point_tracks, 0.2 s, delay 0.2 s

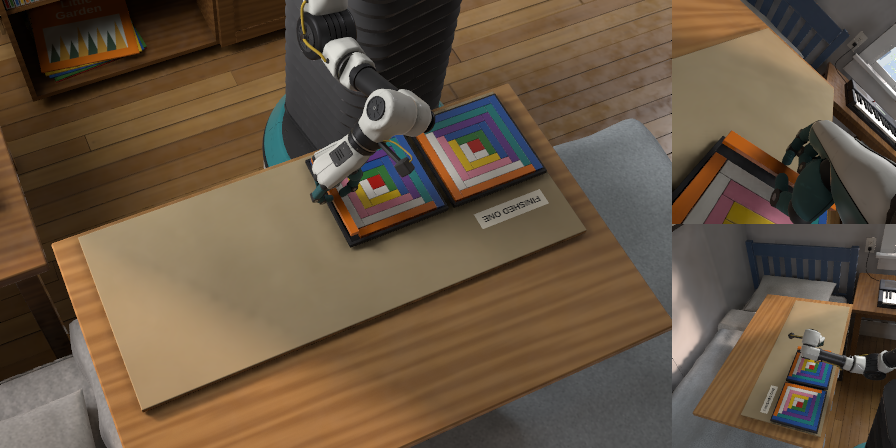R -2 -50 1786, -4 50 86, -90 35 -25, 5, tips 18 32 107, 18 59 108, 6 45 62, -10 43 56, -22 42 51. Base. Camera 1563, 4 -51 -86
0: (336.6, 161.3, 1.682)
1: (339.7, 194.5, 1.789)
2: (327.9, 199.0, 1.783)
3: (0.018, 0.032, 0.107)
4: (0.018, 0.059, 0.108)
5: (0.006, 0.045, 0.062)
6: (-0.010, 0.043, 0.056)
7: (-0.022, 0.042, 0.051)
base: (0.000, 0.000, 0.000)

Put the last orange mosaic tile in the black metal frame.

0: (336.5, 162.6, 1.693)
1: (339.0, 197.2, 1.798)
2: (329.5, 200.7, 1.793)
3: (0.018, 0.037, 0.104)
4: (0.019, 0.053, 0.105)
5: (0.006, 0.044, 0.063)
6: (-0.011, 0.043, 0.056)
